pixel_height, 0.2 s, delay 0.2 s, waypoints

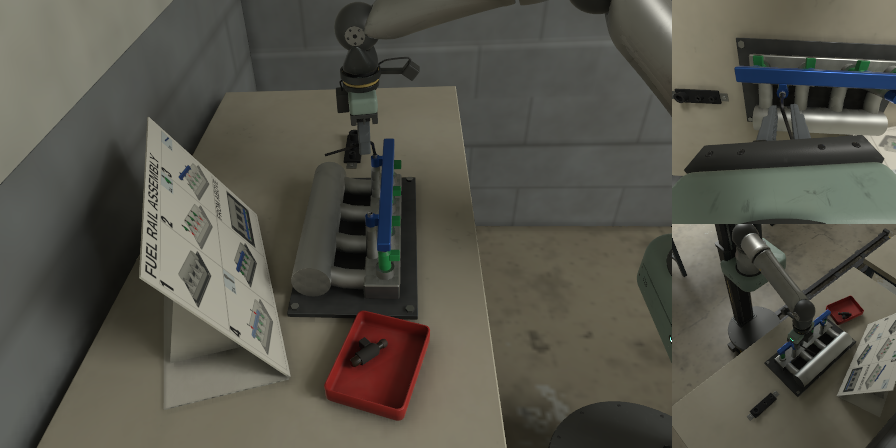R 9 563 924, 0 100 2, 3 2 -100, 19. Camera 729, -5 63 77, 100 8 0

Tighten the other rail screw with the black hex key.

R343145161511512519497
